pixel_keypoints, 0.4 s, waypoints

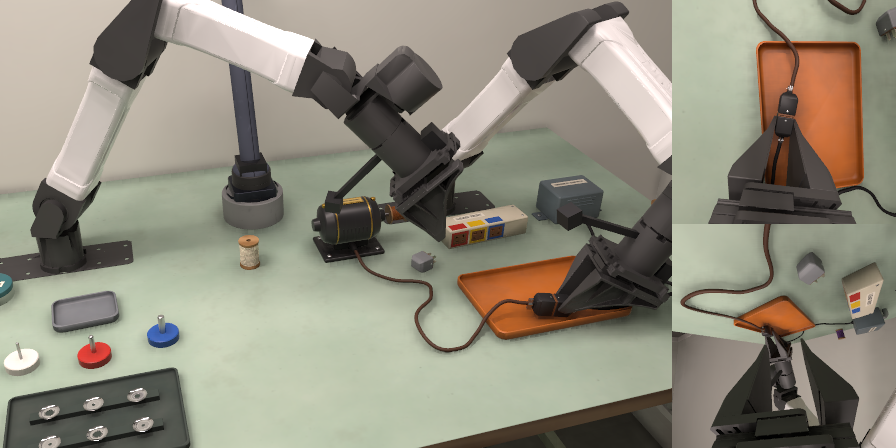R 136 2 1003, 71 64 30, 9 -50 86, 42. L 302 101 981, -47 77 44, -5 -52 85, 21. Camera 1403, 0 -87 -50

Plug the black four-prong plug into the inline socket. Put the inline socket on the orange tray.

R537414500 L783509501721598499729622504
